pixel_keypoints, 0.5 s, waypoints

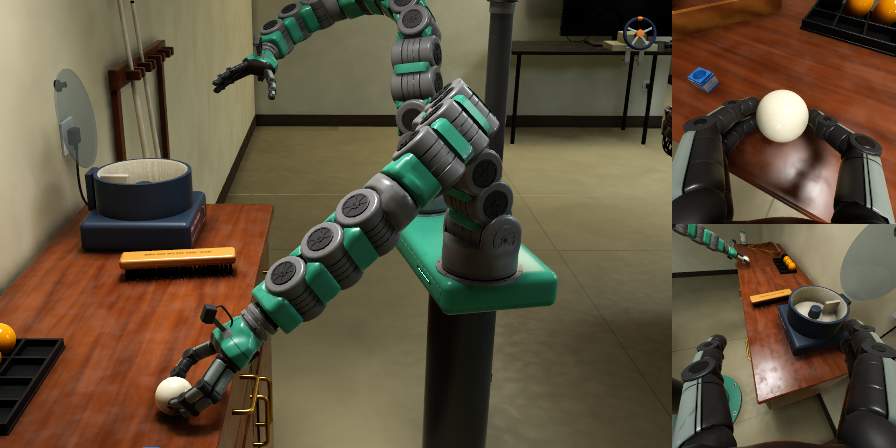R -232 -341 2058, -30 70 -65, -95 -21 22, 126, tips 0 -75 146, 12 74 147, -12 74 147. L -241 256 1226, -76 65 -10, -39 -32 86, 50, tips 0 33 145, 12 -34 147, -12 -34 147. Camera 693, 0 -94 -34

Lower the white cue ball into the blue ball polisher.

R425259500 L400636495335701491343727501t500483496i500514497m500514497
